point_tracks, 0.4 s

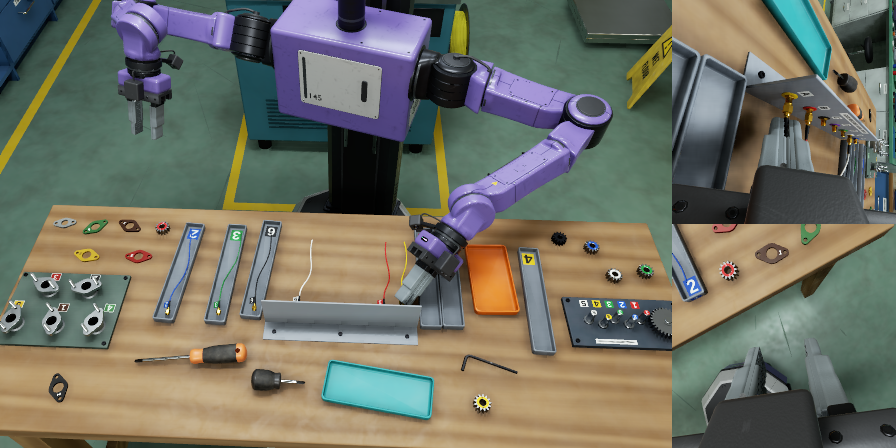R -402 -200 1186, -13 85 51, -94 -27 22, 38. L 131 138 1056, -60 80 0, -66 -49 -56, 3. Base. Camera 950, 0 -63 -78
0: (143.3, 73.1, 1.125)
1: (157.9, 132.1, 1.179)
2: (134.3, 125.9, 1.192)
10: (442.2, 245.1, 1.055)
11: (400.6, 293.3, 1.050)
12: (407.8, 298.4, 1.062)
base: (0.000, 0.000, 0.000)

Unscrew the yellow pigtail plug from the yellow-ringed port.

0: (143.6, 72.4, 1.126)
1: (158.0, 131.5, 1.180)
2: (134.4, 125.2, 1.192)
10: (442.6, 245.4, 1.055)
11: (398.9, 292.1, 1.046)
12: (409.6, 299.8, 1.066)
